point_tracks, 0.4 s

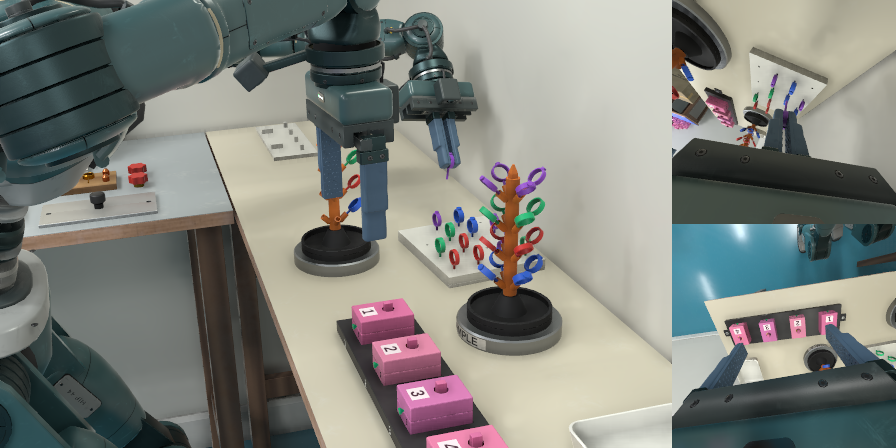R 15 -18 821, 5 93 37, -31 -34 89, 110. L 170 -97 1306, 15 94 -29, 93 -4 37, 6. Base. Camera 515, -5 -93 -37
0: (345.1, 78.0, 0.777)
1: (375.1, 227.3, 0.764)
2: (329.3, 183.2, 0.879)
10: (433.1, 86.5, 1.341)
11: (455.6, 158.1, 1.311)
12: (440.5, 158.2, 1.301)
base: (0.000, 0.000, 0.000)

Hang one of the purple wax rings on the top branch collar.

0: (345.1, 78.1, 0.777)
1: (375.1, 227.3, 0.764)
2: (329.3, 183.2, 0.879)
10: (413.4, 58.9, 1.327)
11: (415.1, 129.9, 1.285)
12: (403.6, 125.9, 1.277)
